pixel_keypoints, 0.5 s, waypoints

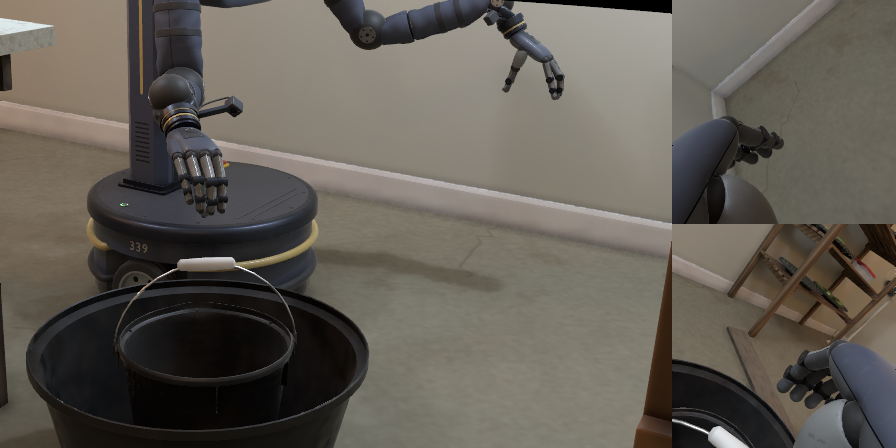R -195 -27 1631, 12 99 -3, 38 -7 -92, 55, tips 15 12 124, 21 81 125, 4 82 125, -13 82 122, -28 85 109. L 455 -310 2439, -5 94 33, -89 -19 41, 96, tips 15 12 123, 21 -106 124, 4 -106 125, -13 -107 122, -28 -104 102. Camera 1007, 5 -94 -33

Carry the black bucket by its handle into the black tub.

R366341496369458495382452497t500501500i500501500m500500500r500500500l500500500 L698224500
